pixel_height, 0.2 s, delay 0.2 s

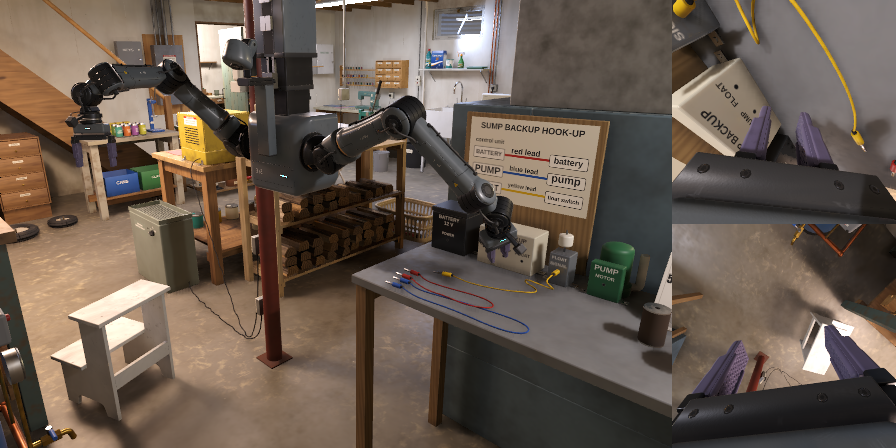R -757 295 1529, 0 100 -7, -100 0 -2, 94. L 478 558 1372, 23 81 54, -92 36 -14, 33. Base. Camera 653, 0 31 95, 100 1 0

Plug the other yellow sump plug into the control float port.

L484254088498470514500 B500500500
